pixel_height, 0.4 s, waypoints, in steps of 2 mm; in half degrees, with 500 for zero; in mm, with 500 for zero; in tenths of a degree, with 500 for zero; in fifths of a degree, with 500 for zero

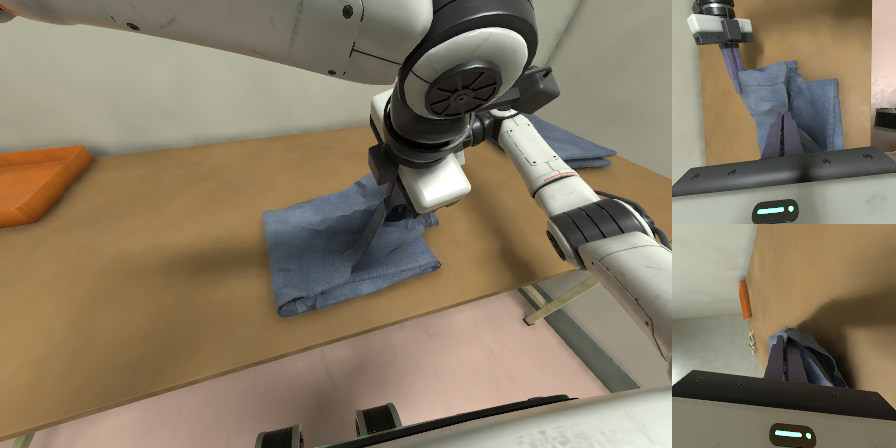R 130 300 493, -91 42 -5, 42 89 -17, 4. L 100 235 292, 13 84 53, 34 46 -82, 3. Base. Head -10 46. Camera 1185, 0 72 69, 100 0 0

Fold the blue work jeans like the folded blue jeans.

R391170436510490499497 L406202470500500500497 B500500500
